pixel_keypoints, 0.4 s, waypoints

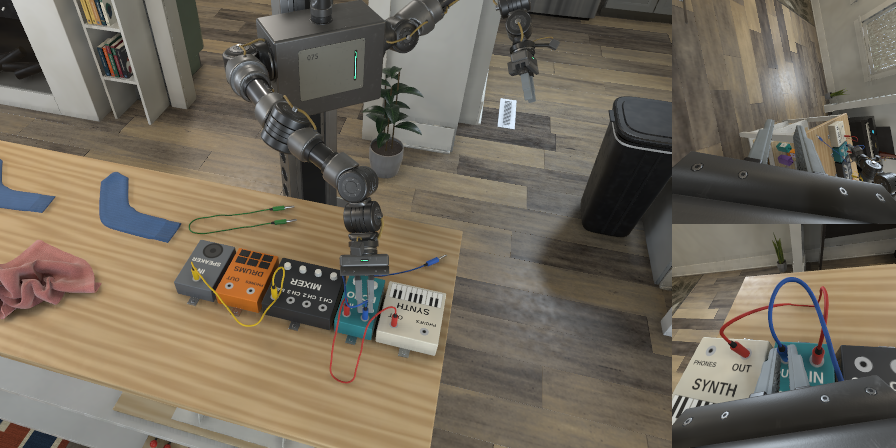R 67 191 1187, 2 100 -8, -100 2 -1, 12. L 558 -366 1491, 12 99 -7, -57 1 -82, 28. Base. Camera 1058, 0 -70 -71

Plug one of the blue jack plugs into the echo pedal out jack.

R527544500539622501518623501 L685249500 B500500500
